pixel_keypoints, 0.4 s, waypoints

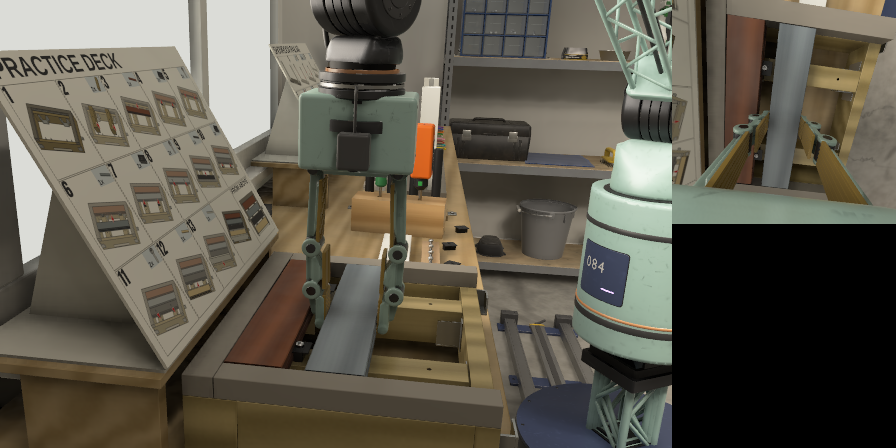R 20 94 732, -3 96 28, 99 7 -14, 56. Base. Camera 388, 3 -96 -28

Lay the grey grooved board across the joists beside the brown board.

R520470500478616501556626499 B500500500
